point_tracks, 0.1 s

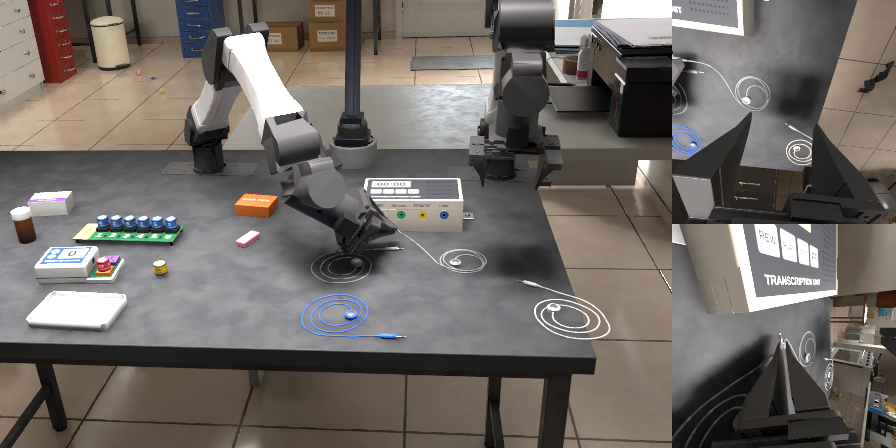R 89 5 1198, 83 43 35, 54 -76 -36, 6. L 262 -65 1108, 2 90 43, 98 7 -18, 75. Camera 569, -4 -90 -44
0: (327.8, 193.1, 1.156)
1: (384.9, 231.9, 1.202)
2: (393.8, 220.0, 1.193)
10: (515.9, 102.3, 1.056)
11: (541.3, 181.4, 1.099)
12: (476.8, 178.0, 1.116)

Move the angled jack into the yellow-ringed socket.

0: (343.4, 194.6, 1.154)
1: (401.1, 229.7, 1.202)
2: (408.0, 220.4, 1.195)
10: (515.8, 102.3, 1.056)
11: (541.2, 181.4, 1.099)
12: (476.8, 178.0, 1.116)
